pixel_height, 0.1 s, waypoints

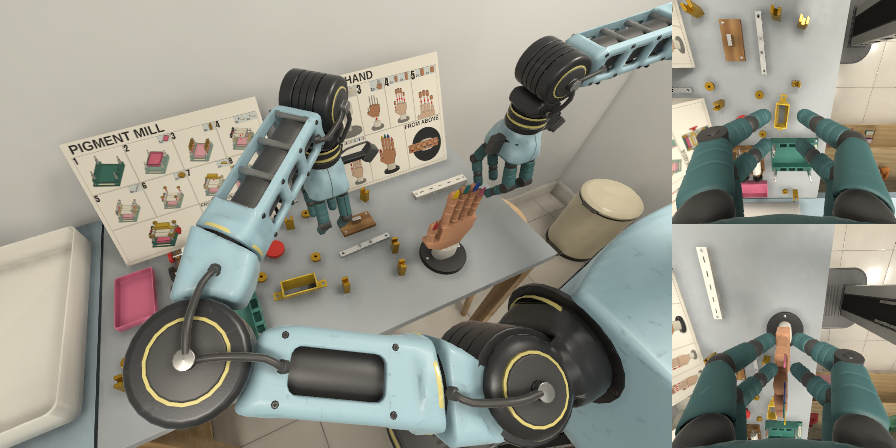R 284 449 446, -1 100 3, 39 3 -92, 16, tips 18 -16 131, 19 16 131, -19 15 131, -19 -15 131. L -31 439 365, 1 100 0, 38 0 -92, 25, tips 18 21 131, 19 -21 131, -19 -21 131, -19 21 131. Base. Camera 676, -3 79 62, 100 3 0

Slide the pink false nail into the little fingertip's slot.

R492176237500500500498t500500500i500500500m500500500r500499500 L326215237500500500501t500500499i500500500m500500500r500500500 B500499500
